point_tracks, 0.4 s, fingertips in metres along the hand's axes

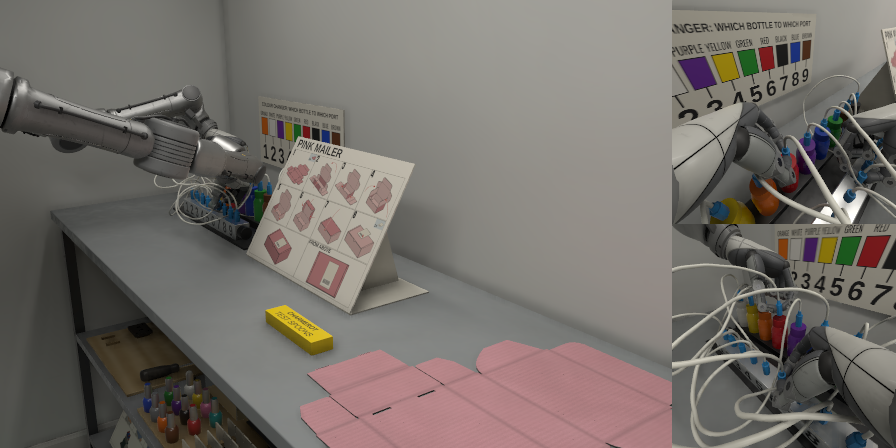R -305 -46 1781, -44 74 51, 54 -24 81, 0, tips 18 40 122, 19 62 123, 7 48 69, -11 46 61. L -280 -136 1885, 13 96 -24, -98 10 -14, 0, tips 18 -39 122, 20 -61 123, 7 -49 69, -11 -46 62. Base. Camera 1361, -1 -96 -28
0: (235.1, 169.5, 1.719)
1: (215.9, 206.1, 1.773)
2: (221.1, 204.4, 1.789)
3 thumb: (0.018, 0.040, 0.122)
4 index: (0.019, 0.062, 0.123)
5 middle: (0.007, 0.048, 0.069)
6 ring: (-0.011, 0.046, 0.061)
10: (229.7, 133.6, 1.913)
11: (230.2, 174.3, 1.883)
12: (237.5, 173.6, 1.886)
13 thumb: (0.018, -0.039, 0.122)
14 index: (0.020, -0.061, 0.123)
15 middle: (0.007, -0.049, 0.069)
16 ring: (-0.011, -0.046, 0.062)
base: (0.000, 0.000, 0.000)

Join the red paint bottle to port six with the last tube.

0: (235.3, 173.0, 1.722)
1: (216.1, 209.5, 1.776)
2: (221.3, 207.7, 1.792)
3 thumb: (0.022, 0.071, 0.106)
4 index: (0.026, 0.033, 0.104)
6 ring: (-0.012, 0.046, 0.061)
10: (230.2, 136.6, 1.915)
11: (230.6, 177.3, 1.885)
12: (237.8, 176.7, 1.888)
13 thumb: (0.022, -0.071, 0.105)
14 index: (0.025, -0.034, 0.103)
15 middle: (0.007, -0.049, 0.068)
16 ring: (-0.011, -0.047, 0.061)
